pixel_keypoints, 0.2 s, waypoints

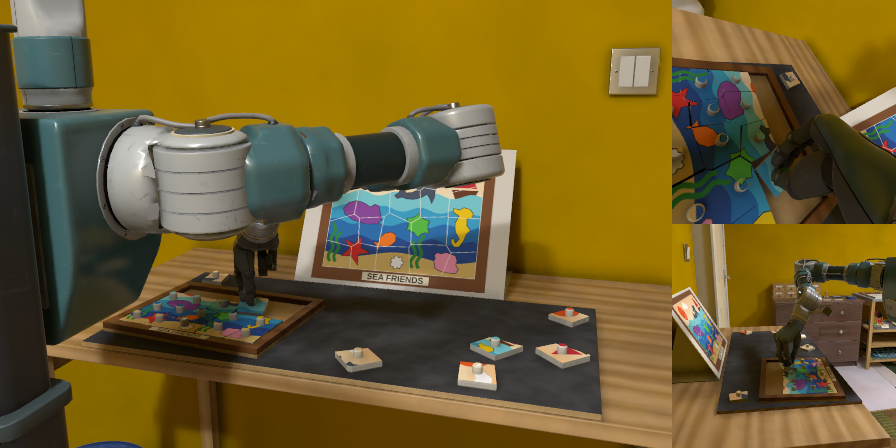R -150 122 1163, 1 97 22, -26 -21 94, 4, tips 15 37 125, 23 52 124, 7 59 125, -10 42 59, -21 41 53. Base. Camera 432, -2 -97 -23

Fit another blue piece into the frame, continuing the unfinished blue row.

R409510501413613503411609499t499506498i499500500m500495498r500500500l500500500 B500500500
